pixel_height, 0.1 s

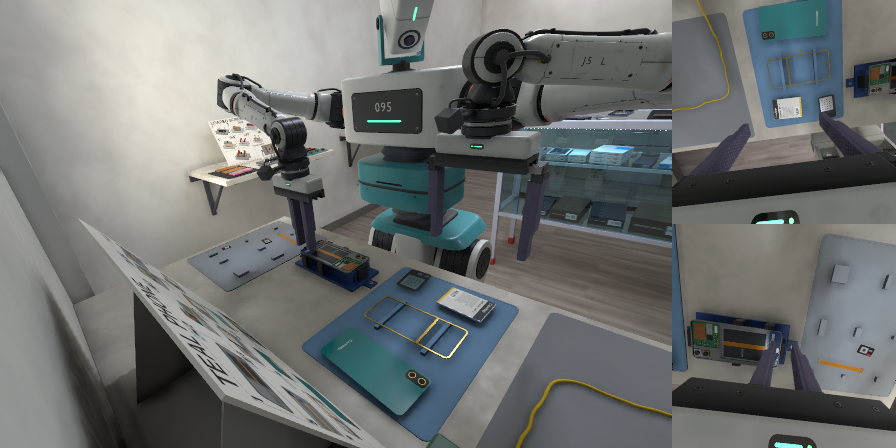R -109 345 701, 0 100 -1, -70 1 71, 27. L 201 250 462, 0 100 0, -70 0 71, 128. Base. Camera 393, -4 40 92, 99 10 0

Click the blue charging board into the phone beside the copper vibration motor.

R306244038501500500501 L475238143500500500500 B500500500
